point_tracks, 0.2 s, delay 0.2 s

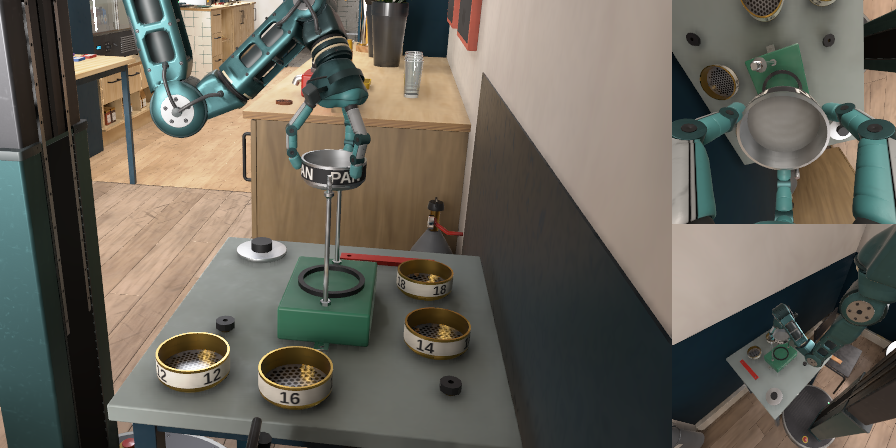R -4 -103 1048, -4 93 37, -59 -32 74, 99, tips 0 -58 153, 49 28 152, -51 29 153. Base. Camera 561, 4 -93 -36
0: (335.5, 84.4, 1.004)
1: (355.1, 168.6, 1.004)
2: (311.9, 150.7, 1.092)
3: (0.000, -0.058, 0.153)
4: (0.049, 0.028, 0.152)
5: (-0.051, 0.029, 0.153)
base: (0.000, 0.000, 0.000)

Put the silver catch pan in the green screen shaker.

0: (335.3, 140.4, 1.037)
1: (348.3, 221.2, 1.038)
2: (318.3, 201.4, 1.122)
3: (0.000, -0.041, 0.151)
4: (0.027, 0.014, 0.149)
5: (-0.029, 0.014, 0.150)
